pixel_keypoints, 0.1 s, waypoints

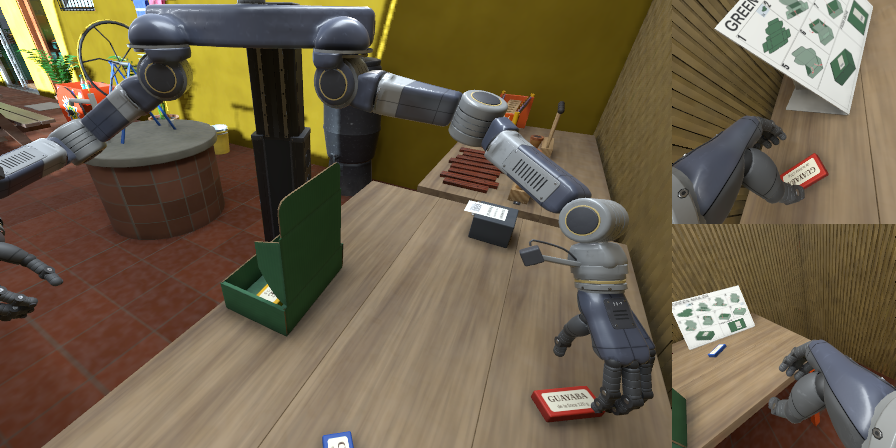R -488 110 530, 75 57 34, 5 45 -89, 42, tips 15 19 124, 21 75 125, 4 75 125, -12 76 122, -28 78 109. L 373 231 491, -1 84 54, -8 -54 84, 74, tips 15 -2 125, 21 -91 125, 4 -92 126, -12 -92 122, -28 -93 108. Base. Camera 1334, 1 -85 -53

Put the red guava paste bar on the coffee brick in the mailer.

R132540501218582496191614504t500500500i500501500m500500500r500500500l500500501 L773671561718702553762791554t500500500i500500500m500500500r500500500l500500500 B501500500
